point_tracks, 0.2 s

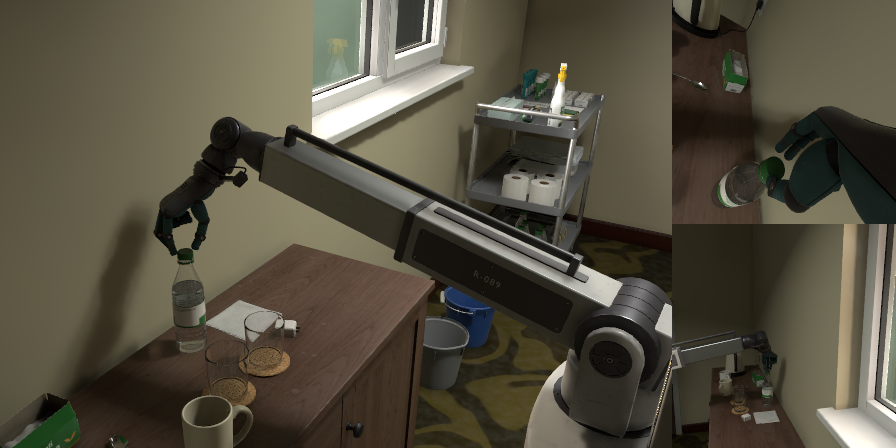R -296 42 1310, -2 91 40, -90 16 -41, 29, tips 15 27 122, 23 71 123, 6 70 123, -8 30 73, -18 31 65. Camera 806, 3 -92 -40
0: (178.8, 186.7, 1.262)
1: (195.5, 242.3, 1.320)
2: (170.6, 246.6, 1.301)
3: (0.015, 0.027, 0.122)
4: (0.023, 0.071, 0.123)
5: (0.006, 0.070, 0.123)
6: (-0.008, 0.030, 0.073)
7: (-0.018, 0.031, 0.065)

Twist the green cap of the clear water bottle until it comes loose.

0: (179.1, 186.7, 1.262)
1: (198.6, 241.9, 1.323)
2: (168.0, 247.1, 1.298)
3: (0.015, 0.019, 0.122)
4: (0.024, 0.075, 0.123)
5: (0.006, 0.075, 0.123)
6: (-0.009, 0.031, 0.077)
7: (-0.017, 0.032, 0.067)
